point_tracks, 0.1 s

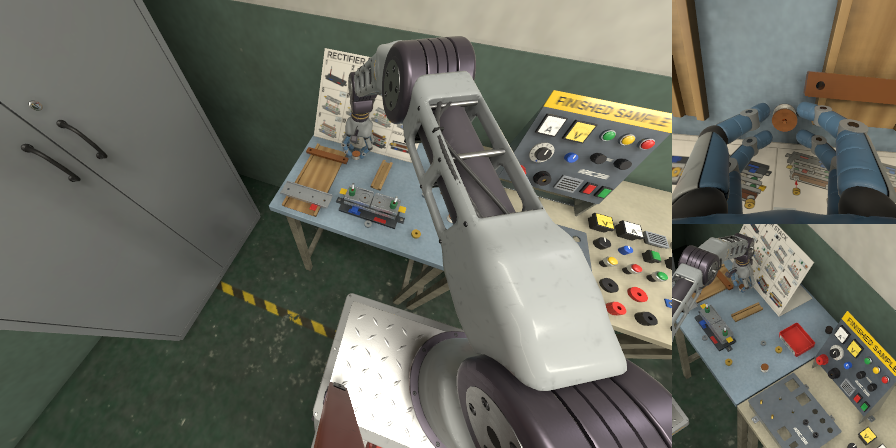R 80 -283 895, 1 48 88, -97 -21 12, 29, tips 18 -22 147, 18 23 146, -18 22 146, -18 -22 146. Camera 1502, 0 -48 -88
0: (358.3, 123.3, 0.789)
1: (362.0, 151.0, 0.892)
2: (349.5, 148.8, 0.898)
3: (0.018, -0.022, 0.147)
4: (0.018, 0.023, 0.146)
5: (-0.018, 0.022, 0.146)
6: (-0.018, -0.022, 0.146)

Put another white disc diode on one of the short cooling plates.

0: (357.9, 126.2, 0.799)
1: (361.6, 153.1, 0.902)
2: (349.3, 150.9, 0.908)
3: (0.018, -0.023, 0.147)
5: (-0.018, 0.023, 0.146)
